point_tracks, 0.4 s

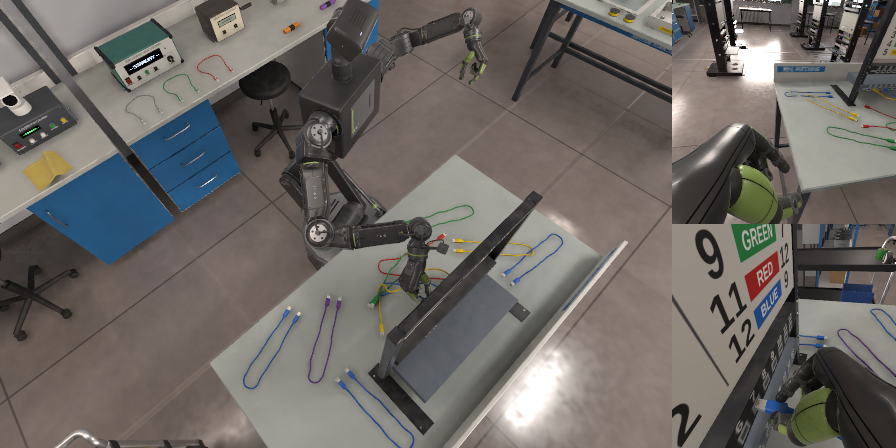R 274 230 1143, 51 75 43, -73 64 -24, 2, tips 13 34 125, 16 58 126, 7 45 63, -10 43 56, -22 42 51. L 516 -574 1486, -38 81 45, -75 -55 36, 14, tips 15 -27 125, 15 -67 126, 6 -44 74, -10 -40 66, -22 -39 59. Base. Camera 1322, -6 -49 -87
0: (408.3, 271.4, 1.092)
1: (427.6, 296.3, 1.146)
2: (422.6, 301.4, 1.140)
3: (0.013, 0.034, 0.125)
4: (0.016, 0.058, 0.126)
5: (0.007, 0.045, 0.063)
6: (-0.010, 0.043, 0.056)
7: (-0.022, 0.042, 0.051)
10: (482.7, 46.7, 1.432)
11: (462.0, 75.9, 1.492)
12: (469.5, 79.4, 1.480)
13: (0.015, -0.027, 0.125)
14: (0.015, -0.067, 0.126)
15: (0.006, -0.044, 0.074)
16: (-0.010, -0.040, 0.066)
17: (-0.022, -0.039, 0.059)
base: (0.000, 0.000, 0.000)

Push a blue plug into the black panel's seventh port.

0: (409.3, 272.3, 1.091)
1: (428.3, 297.4, 1.144)
2: (423.8, 302.0, 1.139)
3: (0.015, 0.048, 0.121)
4: (0.018, 0.045, 0.121)
5: (0.007, 0.045, 0.064)
7: (-0.021, 0.042, 0.051)
10: (482.7, 46.7, 1.432)
11: (462.0, 75.8, 1.492)
12: (469.5, 79.4, 1.480)
14: (0.015, -0.068, 0.126)
17: (-0.021, -0.039, 0.059)
